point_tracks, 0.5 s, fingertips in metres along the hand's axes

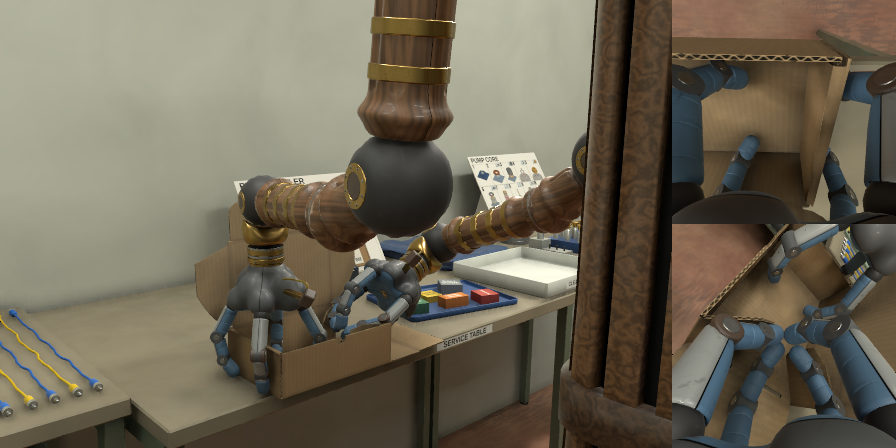R 17 192 1176, -69 54 -48, -64 -15 75, 17, tips 0 -14 175, 13 0 174, 0 22 173, -13 0 173. L -111 240 1078, 1 98 18, -8 18 -98, 102, tips 0 61 179, 63 -1 179, -1 -60 179, -61 0 179. Base. Camera 442, 0 -99 -17
0: (386.8, 289.1, 1.234)
1: (350.7, 330.7, 1.163)
2: (337.7, 325.3, 1.190)
3 thumb: (0.000, -0.014, 0.175)
4 index: (0.013, 0.000, 0.174)
5 middle: (0.000, 0.022, 0.173)
6 ring: (-0.013, 0.000, 0.173)
10: (266.5, 297.3, 1.057)
11: (262.1, 381.5, 1.018)
12: (274.9, 352.6, 1.138)
13 thumb: (0.000, 0.061, 0.179)
14 index: (0.063, -0.001, 0.179)
15 middle: (-0.001, -0.060, 0.179)
16 ring: (-0.061, 0.000, 0.179)
base: (0.000, 0.000, 0.000)

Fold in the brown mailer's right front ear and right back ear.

0: (388.0, 289.4, 1.237)
1: (351.1, 330.4, 1.168)
2: (339.6, 325.5, 1.192)
3 thumb: (0.000, -0.014, 0.174)
4 index: (0.010, 0.000, 0.173)
5 middle: (0.000, 0.021, 0.173)
6 ring: (-0.010, 0.000, 0.172)
10: (269.8, 306.1, 1.060)
11: (260.7, 391.7, 1.011)
12: (275.7, 361.4, 1.144)
13 thumb: (0.000, 0.060, 0.179)
14 index: (0.058, 0.004, 0.180)
15 middle: (0.007, -0.073, 0.181)
16 ring: (-0.061, -0.001, 0.179)
